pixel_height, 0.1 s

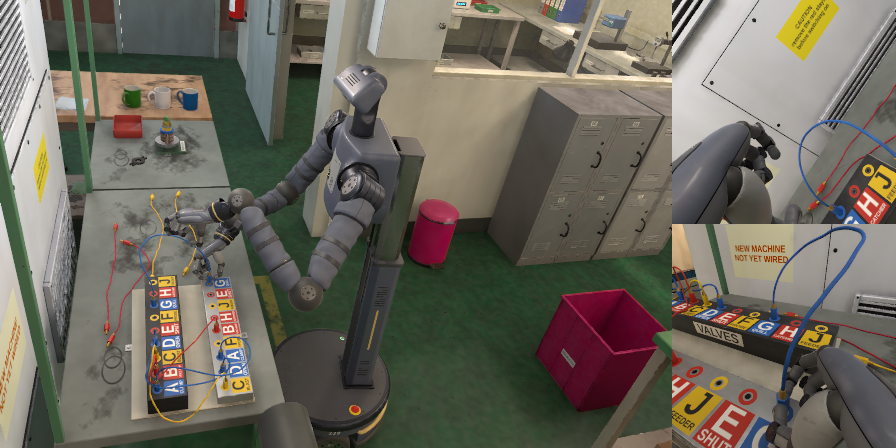R -240 1193 1375, 19 77 -60, -90 -10 -42, 2, tips 21 34 106, 21 57 108, 6 45 62, -10 43 56, -22 42 51. L -309 982 1291, -34 92 -21, 94 33 -10, 35, tips 16 -12 111, 15 -81 112, 6 -44 74, -10 -40 66, -22 -40 59. Base. Camera 1237, 8 55 83, 99 -14 0

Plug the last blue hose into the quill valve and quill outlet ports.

R207282036501500500498t499515492i501485491m500500500r500500500l500500500 L178240254500500500501t500501500i500499500m499500500r500500500l500500500 B500500500
